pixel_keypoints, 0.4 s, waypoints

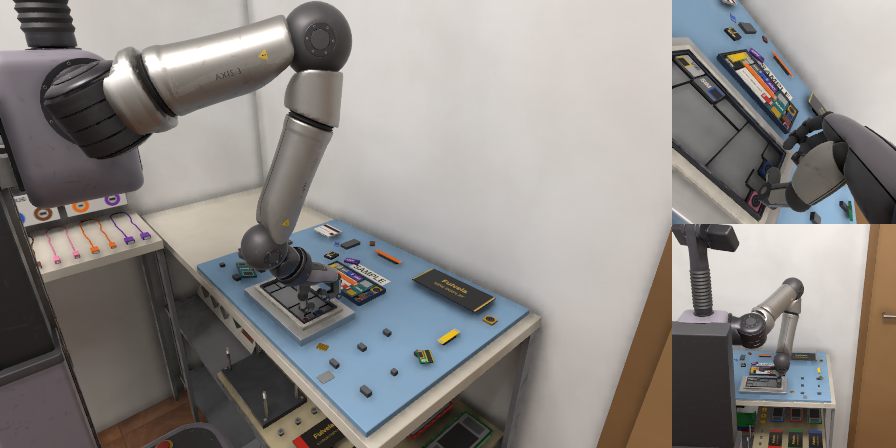R -27 150 754, 7 88 48, 78 -35 52, 15, tips 14 20 91, 14 59 92, 6 36 62, -8 34 55. Base. Camera 486, -2 -92 -40

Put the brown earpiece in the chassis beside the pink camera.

R507488663503568646517559647t500496500i500503500m500500500r500500500 B500500500
